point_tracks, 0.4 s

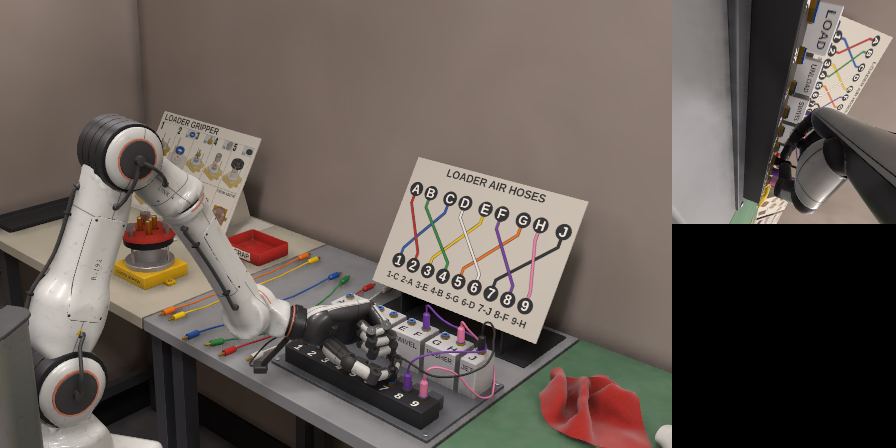R 109 275 1563, 76 57 -32, 57 -33 75, 0, tips 21 52 154, 27 79 158, 9 64 88, -14 62 79, -32 60 72. Base. Camera 890, 2 -93 -36
0: (344.5, 333.5, 1.602)
1: (391.5, 376.0, 1.555)
2: (397.1, 371.0, 1.570)
3: (0.021, 0.052, 0.154)
4: (0.027, 0.079, 0.158)
5: (0.009, 0.064, 0.088)
6: (-0.014, 0.062, 0.079)
7: (-0.032, 0.060, 0.072)
base: (0.000, 0.000, 0.000)

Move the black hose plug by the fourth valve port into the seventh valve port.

0: (330.9, 318.8, 1.600)
1: (378.4, 361.1, 1.559)
2: (385.0, 354.6, 1.578)
3: (0.021, 0.046, 0.154)
4: (0.026, 0.085, 0.157)
5: (0.009, 0.063, 0.091)
6: (-0.015, 0.061, 0.081)
7: (-0.031, 0.059, 0.074)
